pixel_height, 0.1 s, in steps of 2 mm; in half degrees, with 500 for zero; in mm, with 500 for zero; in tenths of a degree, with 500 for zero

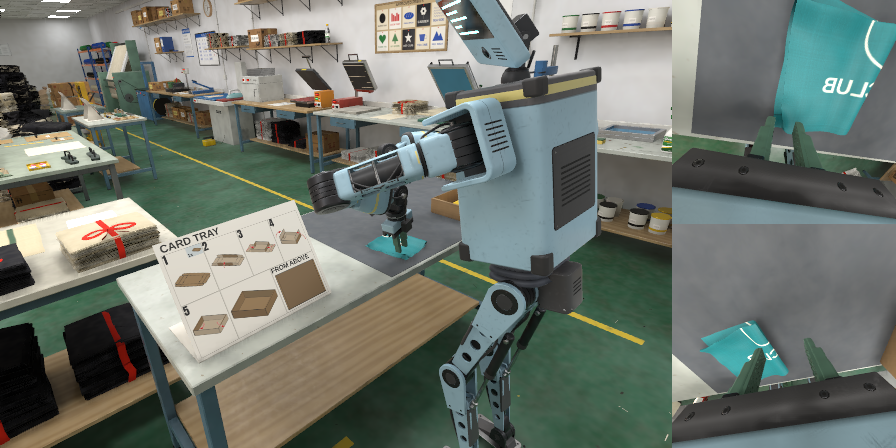R 209 567 1467, 16 97 -18, 76 0 65, 54. L 191 625 1239, 16 97 16, 66 -23 72, 26. Base. Camera 1474, -2 40 92, 100 5 0

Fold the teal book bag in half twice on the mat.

R396205454 L400243429500500500500 B500500500
